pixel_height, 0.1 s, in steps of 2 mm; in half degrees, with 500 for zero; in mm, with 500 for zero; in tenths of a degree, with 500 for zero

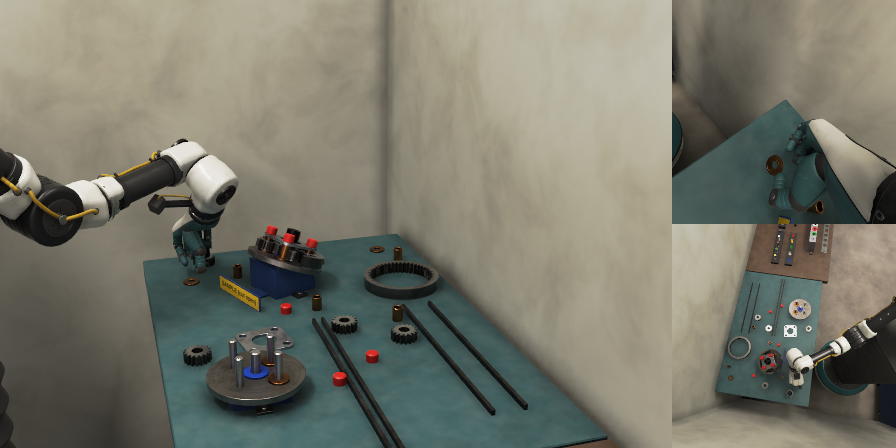R -287 616 1508, 2 100 -3, -53 3 85, 21, tips 16 22 107, 17 72 108, 6 43 74, -10 40 66, -22 39 59. Base. Camera 1491, 0 33 94, 100 1 0

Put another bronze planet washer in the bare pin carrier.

R190271436500500500501t500499500i500501500m500500500r500500500l501500500 B500500500
